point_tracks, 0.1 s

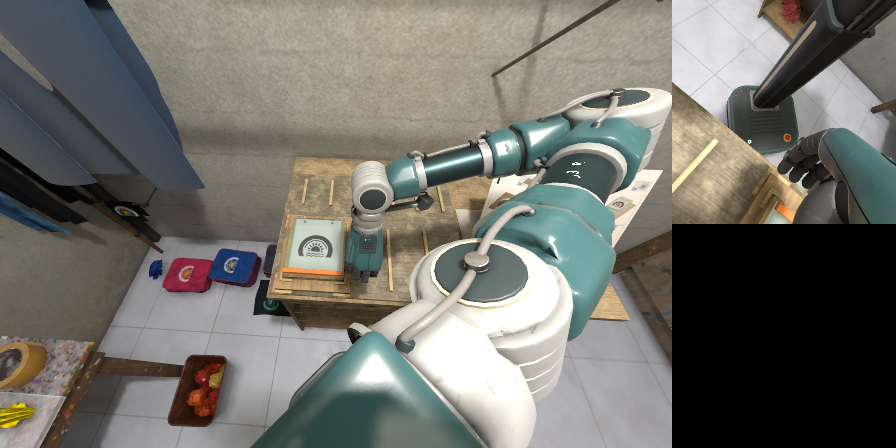R 74 76 600, -1 19 98, 0 98 -19, 54, tips 15 12 124, 21 82 125, 4 82 126, -13 82 122, -27 83 109. Base. Head -41 57. Camera 735, 0 -54 -84
0: (373.9, 250.5, 0.482)
1: (365.4, 239.1, 0.607)
2: (366.2, 270.0, 0.593)
3: (0.015, 0.012, 0.124)
4: (0.021, 0.082, 0.125)
5: (0.004, 0.082, 0.126)
6: (-0.013, 0.082, 0.122)
7: (-0.027, 0.083, 0.109)
base: (0.000, 0.000, 0.000)
head: (-0.719, 0.999)

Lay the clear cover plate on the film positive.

0: (387.7, 247.4, 0.480)
1: (376.5, 235.6, 0.606)
2: (377.7, 268.7, 0.591)
3: (0.015, 0.010, 0.124)
4: (0.021, 0.085, 0.125)
5: (0.004, 0.084, 0.126)
6: (-0.013, 0.085, 0.121)
7: (-0.027, 0.086, 0.109)
